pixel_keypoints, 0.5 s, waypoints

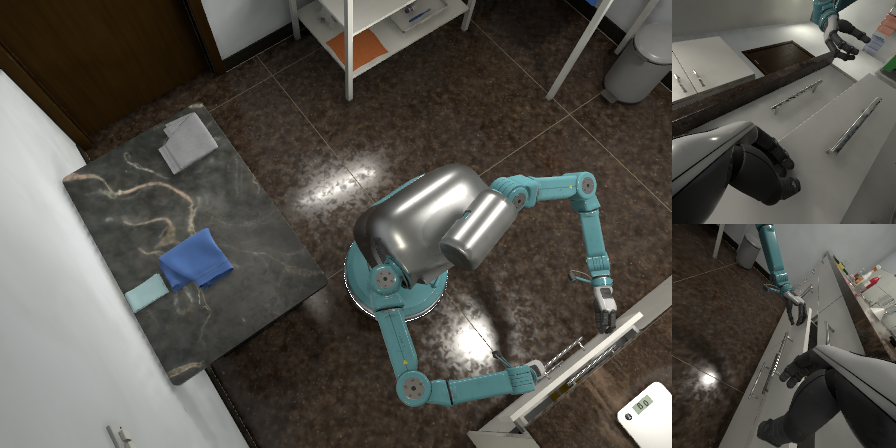R 565 462 1539, -7 47 88, 93 -29 23, 60, tips 15 9 125, 21 84 125, 4 84 125. L 893 349 1693, 4 96 29, 1 -29 96, 13, tips 15 -33 124, 21 -61 126, 4 -60 125. Base. Camera 2409, -3 -37 -93

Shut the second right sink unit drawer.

R699711500670731499694715501t500500500i500500500m500500500 L770610499762654501769663495t500500500i500500499m500498501 B500500500
